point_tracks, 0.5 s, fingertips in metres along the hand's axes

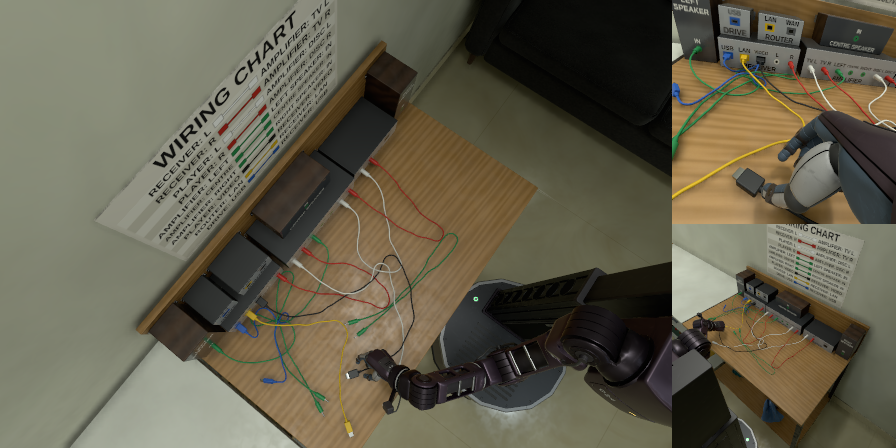R 72 392 1132, -44 44 79, -47 -85 22, 16, tips 13 19 104, 13 59 106, 6 36 63, -8 34 56, -18 33 50. Base. Camera 1240, 0 -24 -97
0: (385.0, 359.4, 1.038)
1: (364.8, 373.7, 1.128)
2: (358.3, 361.3, 1.136)
3 thumb: (0.013, 0.019, 0.104)
4 index: (0.013, 0.059, 0.106)
5 middle: (0.006, 0.036, 0.063)
6 ring: (-0.008, 0.034, 0.056)
7 little: (-0.018, 0.033, 0.050)
base: (0.000, 0.000, 0.000)

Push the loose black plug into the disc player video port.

0: (379.4, 367.2, 1.067)
1: (357.8, 377.6, 1.159)
2: (353.4, 364.6, 1.168)
6 ring: (-0.008, 0.034, 0.055)
